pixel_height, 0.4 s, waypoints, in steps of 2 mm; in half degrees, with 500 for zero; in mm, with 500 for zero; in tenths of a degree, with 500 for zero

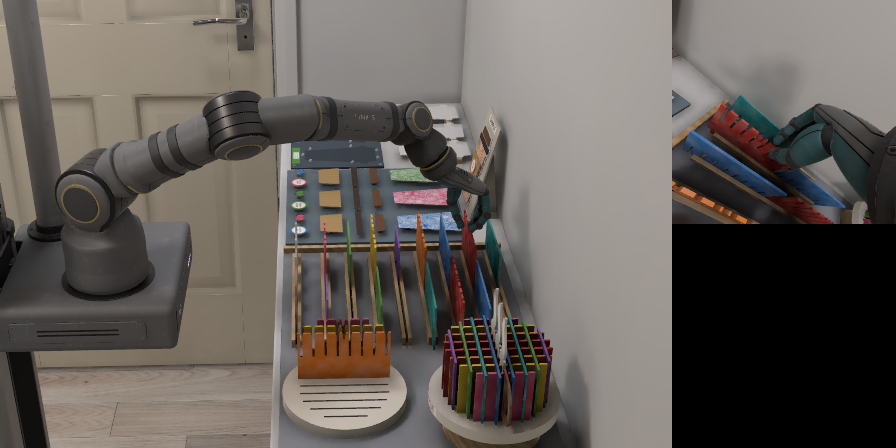R 219 890 1601, -1 100 0, 100 1 -6, 6, tips 13 30 104, 17 48 105, 3 49 105. Base. Camera 1811, 0 49 87, 100 0 0

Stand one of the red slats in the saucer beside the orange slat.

R471219459500490500500t500500500i500500500m500500500 B500500500
